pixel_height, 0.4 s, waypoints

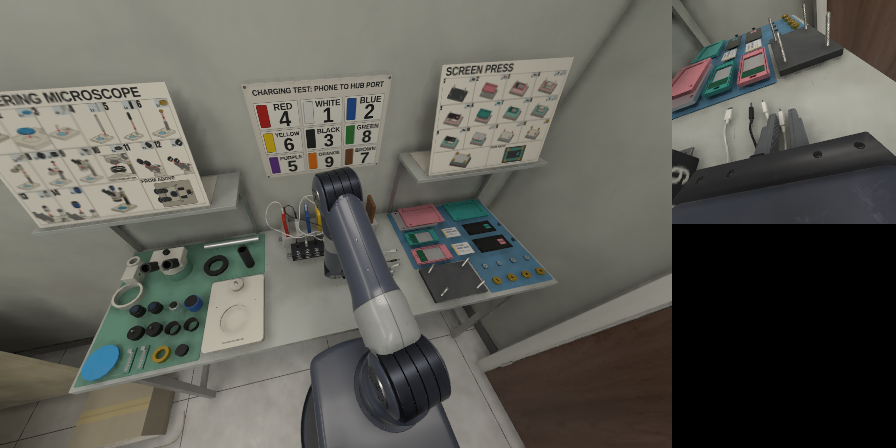R 197 748 426, 90 41 13, 14 0 -99, 16. Base. Head -12 48. Camera 762, 0 74 67, 100 0 0

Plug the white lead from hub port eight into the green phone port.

R387272013500500499484 B500500500 E500500
